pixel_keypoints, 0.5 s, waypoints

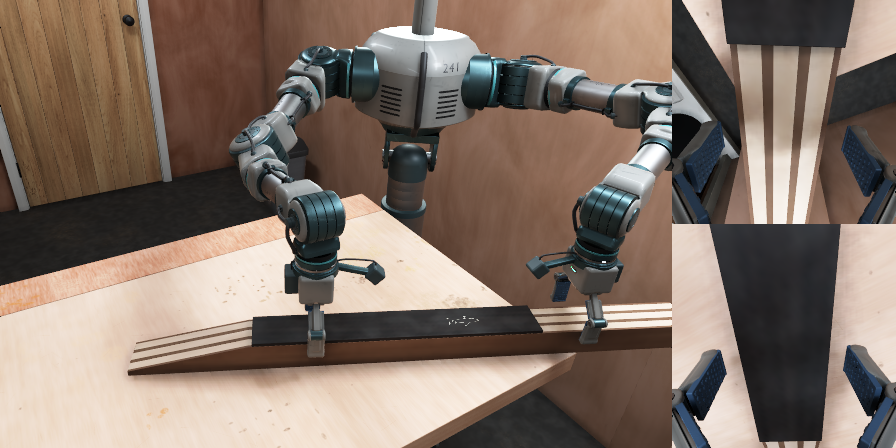R -36 175 873, -4 85 52, 8 52 -85, 96. L 406 166 921, -3 85 52, -10 -52 85, 96. Camera 1601, 3 -86 -51

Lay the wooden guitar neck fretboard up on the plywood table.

R479583512474636510479709511 L749571512715622510746690511
